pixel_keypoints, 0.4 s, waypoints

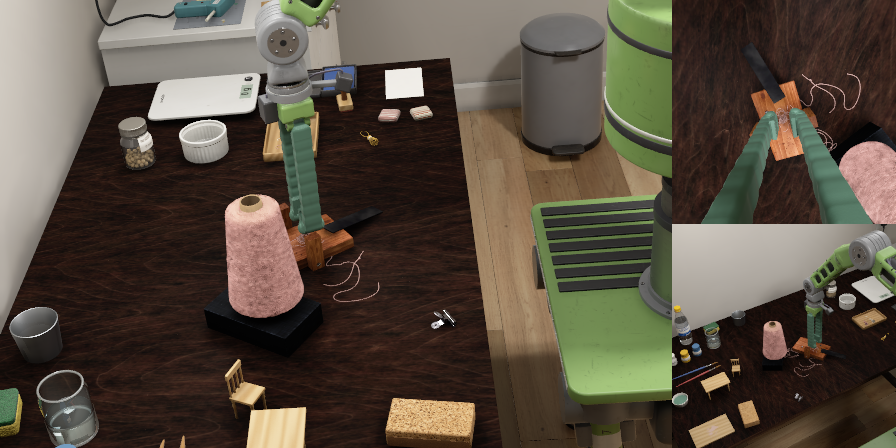R -48 -16 1808, 10 82 56, 36 49 -79, 21. Camera 1824, -10 -82 -56

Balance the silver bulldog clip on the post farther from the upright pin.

R489383464488465473505499458
